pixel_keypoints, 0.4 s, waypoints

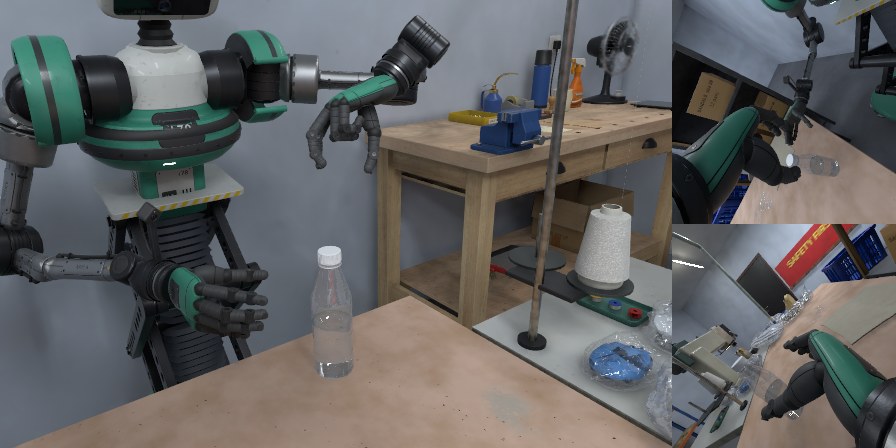R -109 93 713, 99 3 12, 11 25 -96, 96, tips 15 -12 123, 21 101 126, 4 106 125, -12 107 121, -27 101 104. L 14 -95 770, -8 100 1, 98 8 20, 60, tips 15 -9 125, 23 -84 126, 6 -84 125, -10 -40 66, -21 -39 59. Camera 474, -3 -94 -35

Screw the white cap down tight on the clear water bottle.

R334592497422573497419618497t500500500i501505498m500500500r500499500l499503498 L515290500535410501482402499t500500500i500500500m500500500r500500500l500500500
